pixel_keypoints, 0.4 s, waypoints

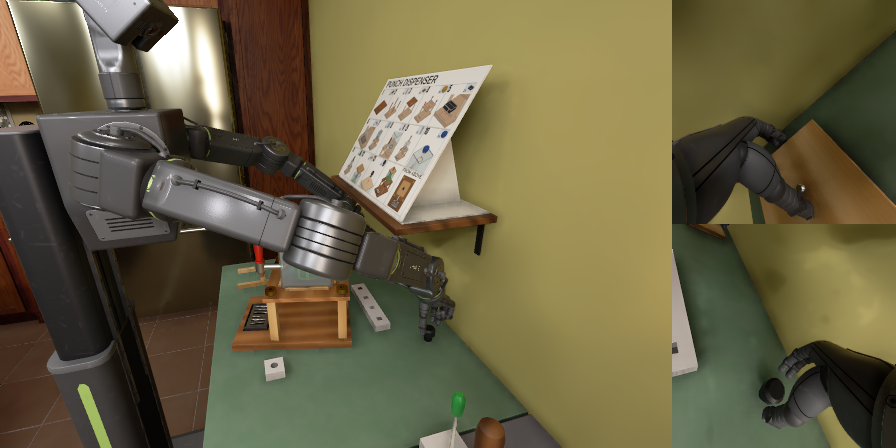R 222 240 779, -4 96 29, 69 -19 70, 47, tips 13 10 105, 20 70 106, 5 69 105, -8 34 55, -18 33 50. L 111 100 1194, -11 94 32, -95 -1 -30, 80, tips 12 7 104, 20 -85 105, 6 -85 106, -9 -34 56, -18 -33 50. Base. Camera 549, -2 -93 -36

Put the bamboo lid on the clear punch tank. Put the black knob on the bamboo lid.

R598589506585663509597647503t500500500i500499500m500499500r500500500l500500501 L534494501518541503541540499t500500501m500500500r500500500l500500500 B500500500
